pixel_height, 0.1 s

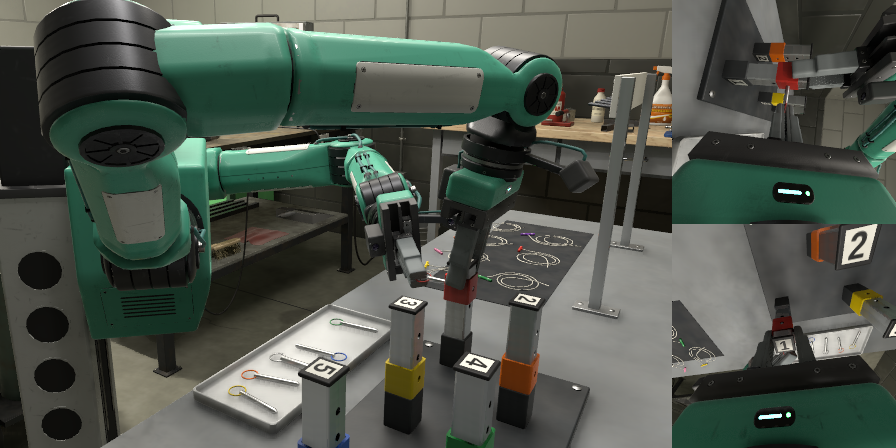R 146 227 597, -14 99 10, -54 1 -84, 29. L 99 244 630, 11 20 -97, -15 -96 -22, 1. Camera 354, 0 28 96, 100 -1 0

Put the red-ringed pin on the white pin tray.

R462271126500500500471 L403271109500500500499
